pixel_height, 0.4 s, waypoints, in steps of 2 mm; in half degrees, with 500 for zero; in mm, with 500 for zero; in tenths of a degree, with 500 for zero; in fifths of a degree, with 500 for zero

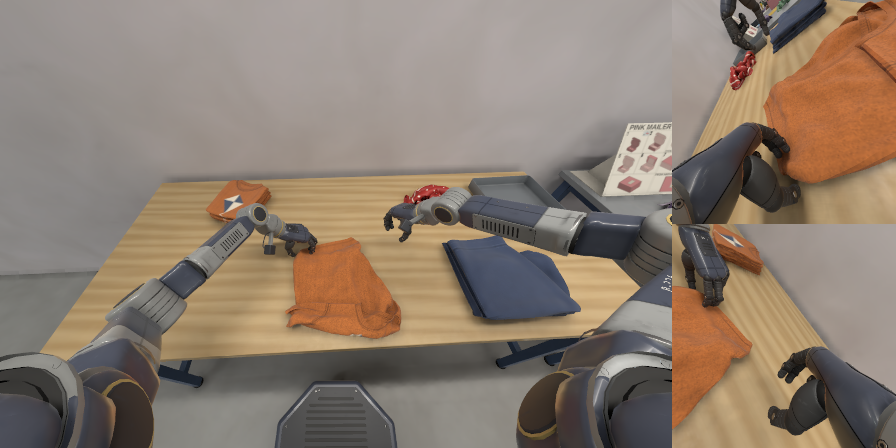R 192 561 454, 0 100 0, -49 0 87, 42, tips 15 18 124, 24 75 125, 6 75 125, -10 40 66, -21 39 59. L -122 669 451, 0 100 0, -95 0 -30, 47, tips 15 -16 124, 24 -78 125, 6 -78 125, -10 -40 66, -22 -39 59. Base. Head 0 49. Camera 1504, 0 75 66, 100 0 0

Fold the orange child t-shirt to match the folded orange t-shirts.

R395231471500500500499t499500500m500501500r500500500l500500500 L302251417499499501484t500492500i500508500m500509500r500500499l501500499 B500500500 E501500
